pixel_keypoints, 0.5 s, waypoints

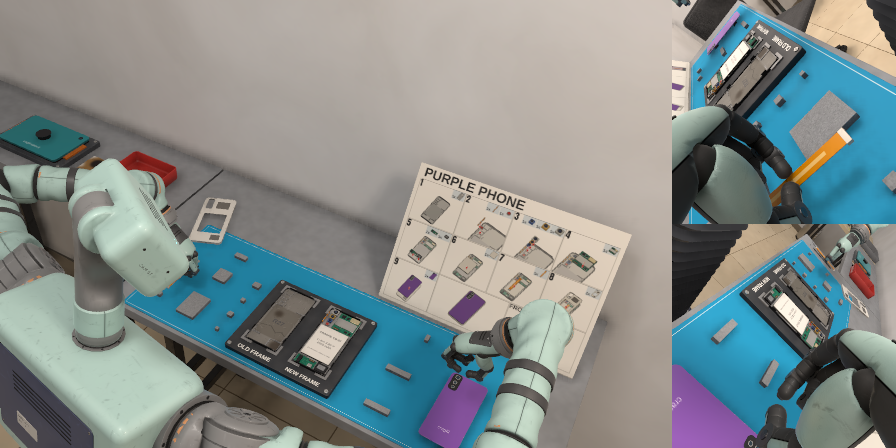R 219 257 1142, -4 76 65, -85 -37 38, 1, tips 15 29 91, 15 50 92, 6 36 62. L -320 105 1406, -5 75 66, -87 -35 34, 1, tips 14 -28 90, 16 -46 91, 5 -37 54. Base. Camera 1053, 4 -75 -66

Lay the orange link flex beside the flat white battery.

R638653500633726500619716501t499500500i500500500m500500500 L425560449423621452430624453t501498499i501502498m500501501 B500500500
